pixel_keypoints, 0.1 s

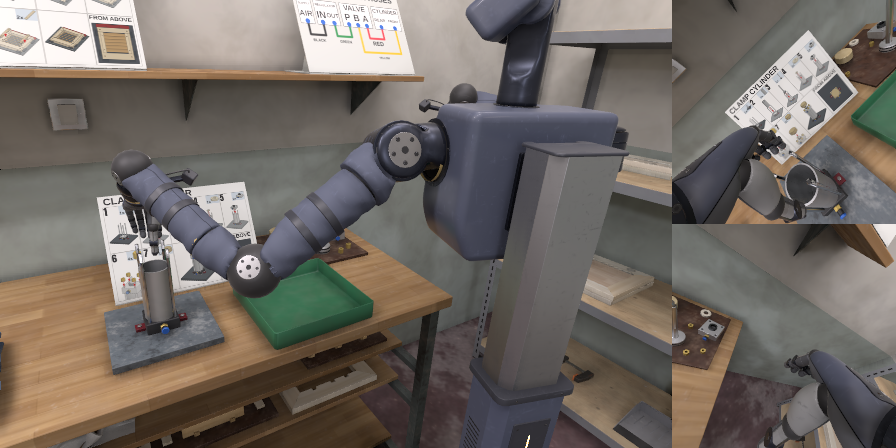R 305 -201 1302, -4 93 37, -17 -37 91, 96, tips 15 -12 123, 21 106 124, 4 106 125, -13 107 122, -28 104 102. L -414 38 961, -4 93 37, 35 36 -86, 79, tips 15 0 125, 21 -95 126, 4 -94 126, -12 -92 122, -27 -91 108. Camera 647, 4 -93 -37

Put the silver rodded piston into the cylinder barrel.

R601343500 L327424517332511514333486519t500501500i500501500m500499500r500498500l500499499
